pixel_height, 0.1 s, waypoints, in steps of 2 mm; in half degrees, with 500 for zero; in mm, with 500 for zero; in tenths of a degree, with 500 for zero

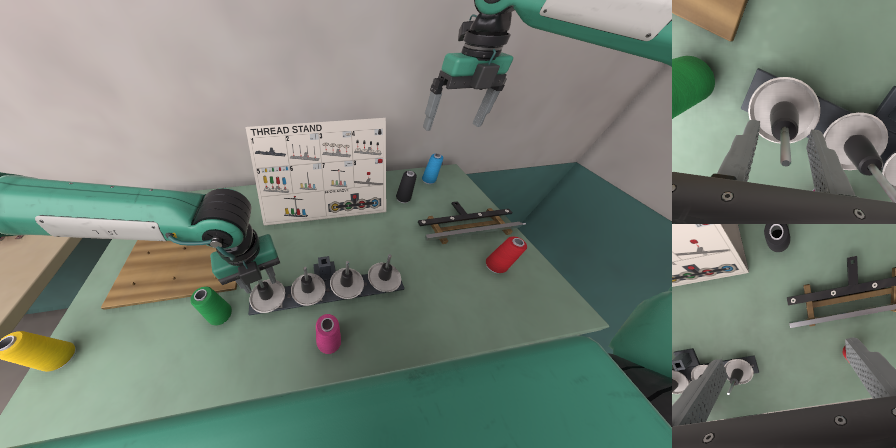R 261 215 501, 0 100 0, 99 0 16, 110. L -170 457 239, 1 100 1, 91 -1 42, 44. Base. Camera 1317, 0 74 67, 100 0 0

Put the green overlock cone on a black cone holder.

R453121551500500500500 L248271455500500500522 B500500499
